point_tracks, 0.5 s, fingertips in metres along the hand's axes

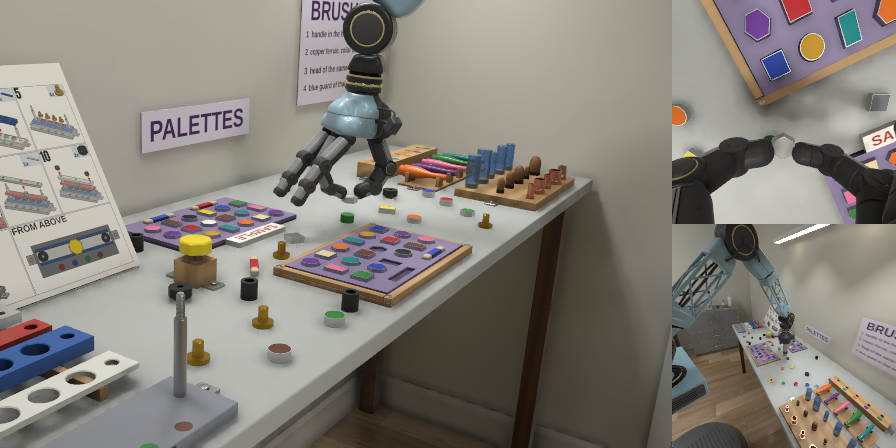R 23 -48 1305, -12 96 26, -85 4 -53, 16, tips 0 -22 158, 30 116 164, 0 18 160, -30 116 164. Camera 375, 6 -96 -29
0: (357.5, 124.9, 1.274)
1: (357.4, 194.8, 1.314)
2: (339.4, 195.2, 1.295)
3 thumb: (0.000, -0.022, 0.158)
4 index: (0.030, 0.116, 0.164)
5 middle: (0.000, 0.018, 0.160)
6 ring: (-0.030, 0.116, 0.164)

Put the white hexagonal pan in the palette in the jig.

0: (380.4, 145.3, 1.162)
1: (379.6, 221.2, 1.200)
2: (361.2, 221.9, 1.183)
3 thumb: (0.000, -0.021, 0.157)
5 middle: (0.000, 0.017, 0.159)
